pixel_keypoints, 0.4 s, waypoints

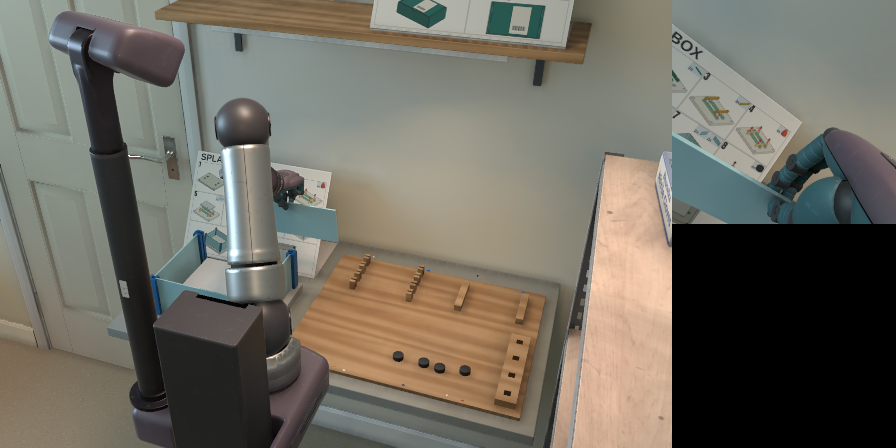R -126 -53 1843, 13 66 74, 37 -72 58, 0, tips 15 39 124, 24 52 126, 7 53 125, -10 43 56, -22 42 51. Base. Camera 1202, -1 -85 -53

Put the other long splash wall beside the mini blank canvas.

R404400524407464512413455516t502515494i498492497m499494496r500500500l501500500 B500499500
